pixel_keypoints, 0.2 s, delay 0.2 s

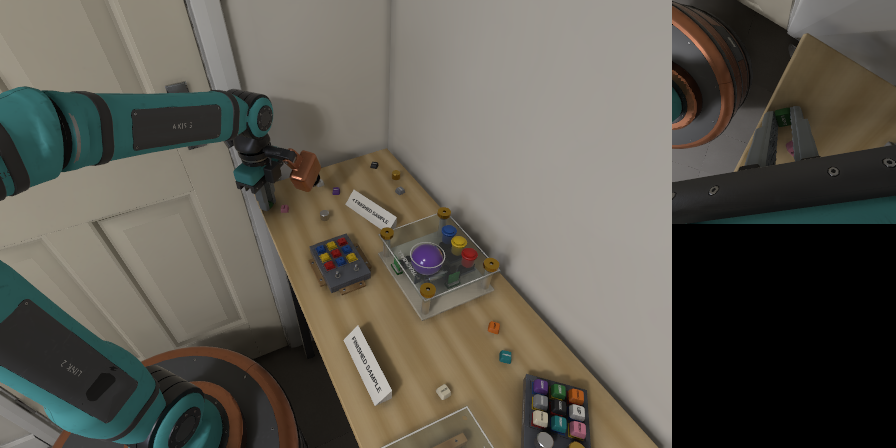R -157 -51 946, 7 71 70, 46 -65 61, 16. Camera 632, -7 -71 -70

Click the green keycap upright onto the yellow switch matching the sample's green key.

R421391475429462483434453472
